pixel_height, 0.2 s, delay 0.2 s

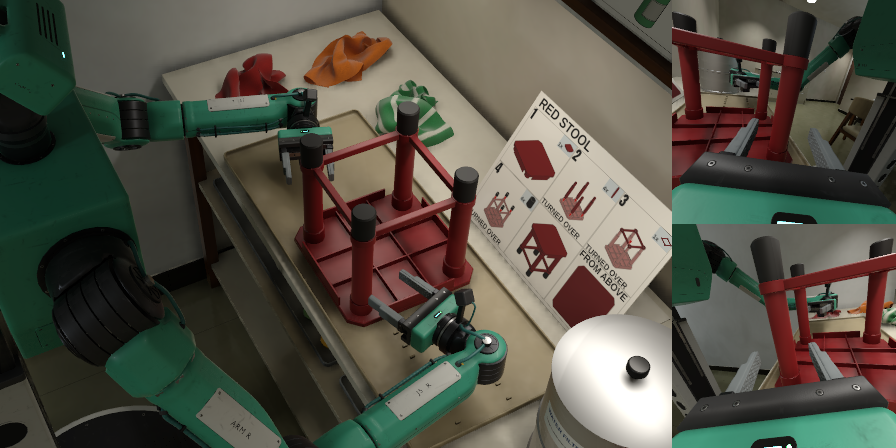R 94 1255 1030, -72 0 69, 69 0 72, 71. L -55 1256 1325, 11 0 -99, -99 0 -11, 73. Base. Camera 1378, 0 73 69, 100 0 0

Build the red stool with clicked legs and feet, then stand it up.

R364271123500499500500 L311197122500500500500 B500500500
